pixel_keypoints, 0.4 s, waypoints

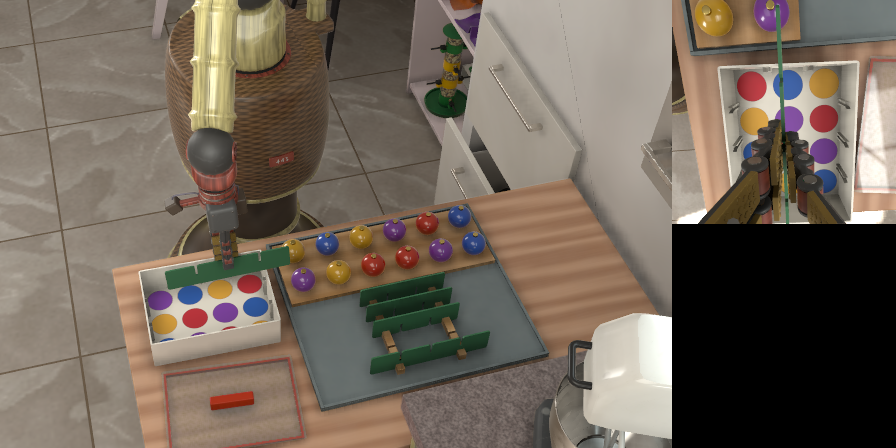R -204 65 1855, 1 68 73, 26 71 -66, 2. Base. Camera 1557, 3 -68 -73

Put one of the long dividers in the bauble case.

R360489511366549510367558512 B500500500
